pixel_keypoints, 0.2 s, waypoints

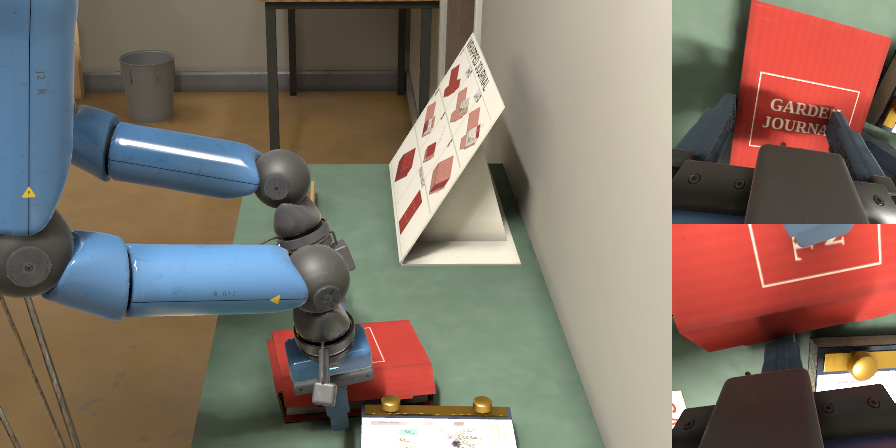R 3 235 1340, 11 78 61, 98 -20 7, 0. L 10 141 1445, 35 89 29, 16 25 -96, 94. Base. Camera 792, -1 -91 -42

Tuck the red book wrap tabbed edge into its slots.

R490671506491779505511772506 L474539503515680499499638503 B500500500
